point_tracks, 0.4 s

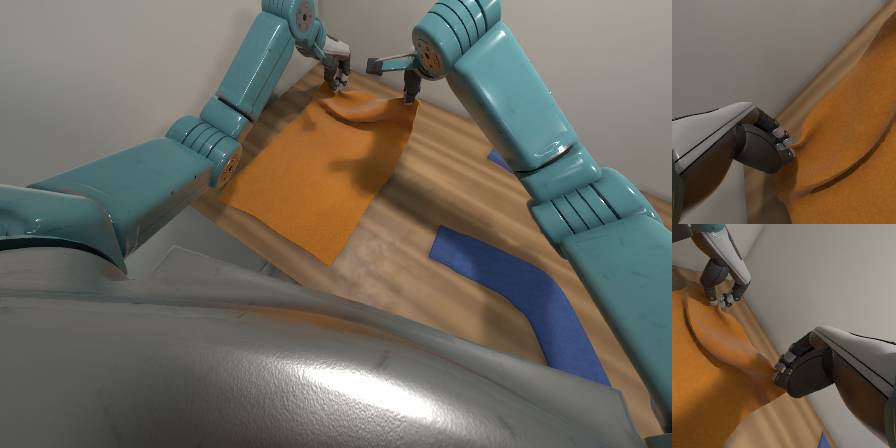R 153 -262 469, 8 30 95, 20 -94 28, 0, tips 16 43 122, 21 58 125, 4 55 124. L 1 -355 586, 2 37 93, -62 74 -28, 0, tips 16 -42 122, 21 -58 125, 4 -57 124. Base. Camera 1285, 0 -40 -91
0: (425.9, 34.9, 0.355)
1: (407.6, 101.6, 0.466)
2: (408.7, 94.1, 0.472)
3: (0.016, 0.043, 0.122)
4: (0.021, 0.058, 0.125)
5: (0.004, 0.055, 0.124)
10: (334.2, 34.0, 0.474)
11: (333.0, 89.3, 0.583)
12: (337.8, 84.9, 0.588)
13: (0.016, -0.042, 0.122)
14: (0.021, -0.058, 0.125)
15: (0.004, -0.057, 0.124)
base: (0.000, 0.000, 0.000)

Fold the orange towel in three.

0: (425.9, 35.1, 0.356)
1: (407.6, 101.7, 0.467)
2: (408.7, 94.2, 0.472)
3: (0.018, 0.060, 0.114)
4: (0.020, 0.041, 0.118)
5: (0.004, 0.050, 0.121)
10: (317.7, 13.1, 0.433)
11: (322.2, 75.8, 0.543)
12: (325.6, 70.1, 0.549)
13: (0.018, -0.060, 0.114)
14: (0.020, -0.041, 0.118)
15: (0.004, -0.050, 0.121)
